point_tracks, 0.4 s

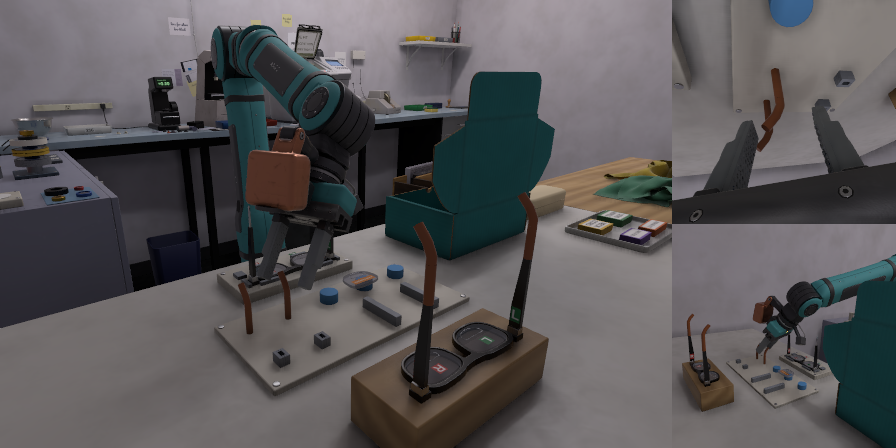R -62 63 546, -28 92 -26, 88 15 -45, 50. Camera 304, 0 -95 -32
0: (313.7, 186.6, 0.577)
1: (262.9, 267.8, 0.562)
2: (309.1, 278.8, 0.530)

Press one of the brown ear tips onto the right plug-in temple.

0: (314.6, 213.1, 0.588)
1: (264.5, 293.1, 0.574)
2: (309.6, 305.6, 0.542)
